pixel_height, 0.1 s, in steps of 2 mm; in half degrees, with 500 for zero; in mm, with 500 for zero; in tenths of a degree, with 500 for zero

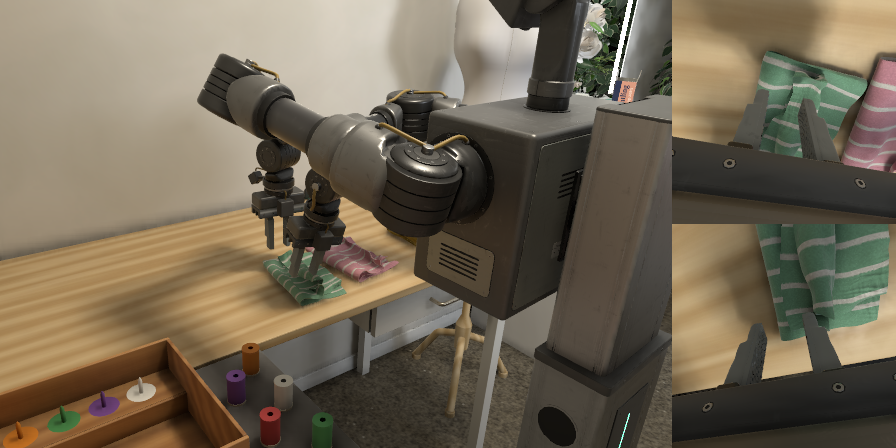R -47 540 1042, -23 96 12, 84 14 52, 36. L -112 539 1172, 0 100 0, 86 0 51, 30. Base. Camera 1392, 1 39 92, 100 -4 0

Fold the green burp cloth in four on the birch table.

R305266426500503500500 L281239426500503500500 B500500516
